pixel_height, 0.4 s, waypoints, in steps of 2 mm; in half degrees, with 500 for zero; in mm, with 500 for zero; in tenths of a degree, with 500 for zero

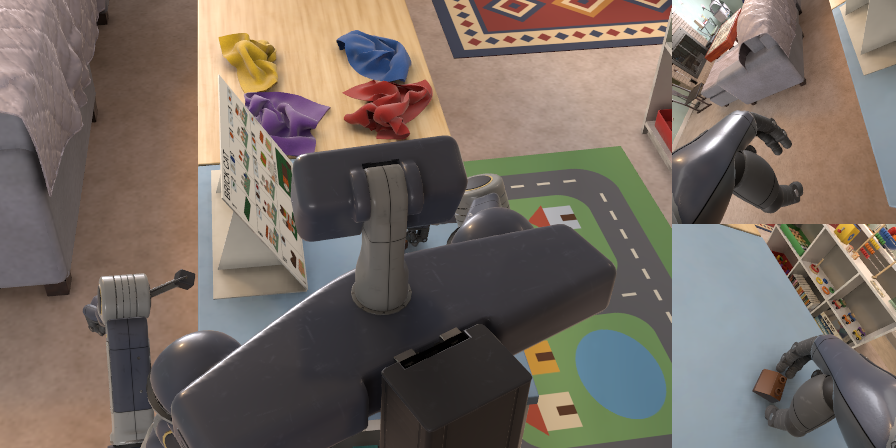R 125 1361 1462, 0 100 0, 78 0 63, 43, tips 15 18 124, 24 76 125, 7 76 125, -10 40 66, -22 39 60. L -356 1175 1038, 0 100 -1, 50 -1 -86, 43, tips 15 -18 124, 24 -76 125, 6 -75 125, -10 -41 66, -21 -39 60. Base. Camera 2138, -1 66 75, 100 1 0

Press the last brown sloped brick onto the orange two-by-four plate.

R401244387500500500494t500505500i500495500m500495500r500500500l500500500 L128338482500500500501t500501500i500500500r500500499l500500500
